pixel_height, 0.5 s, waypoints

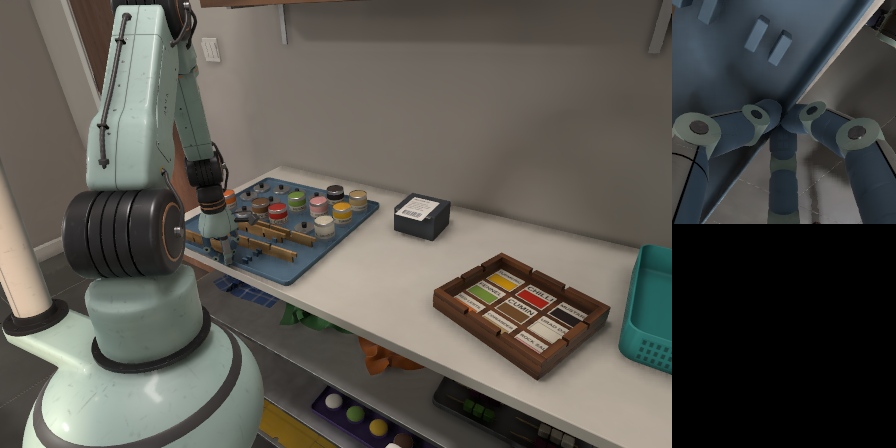R -314 587 879, 1 100 2, -52 2 -85, 0, tips 0 -10 147, 4 3 146, -6 3 144. Base. Camera 605, -3 49 87, 100 6 0

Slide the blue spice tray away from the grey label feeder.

R204273017498500500537t500530479i469481469m530483472 B500500500
